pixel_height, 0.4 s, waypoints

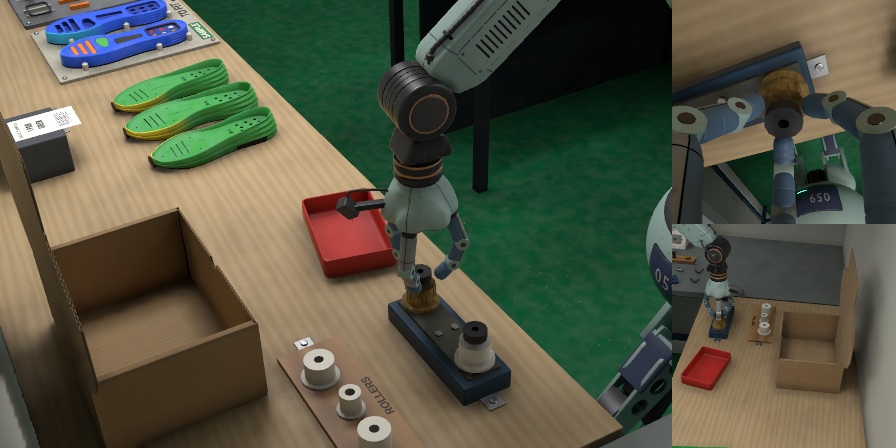R 60 787 1000, 1 100 0, 39 -1 92, 34, tips 0 -26 147, 22 12 146, -21 12 146. Camera 876, -4 57 82, 100 7 0

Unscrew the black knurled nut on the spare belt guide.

R420271089500500500491t500506500i496498500m503498501
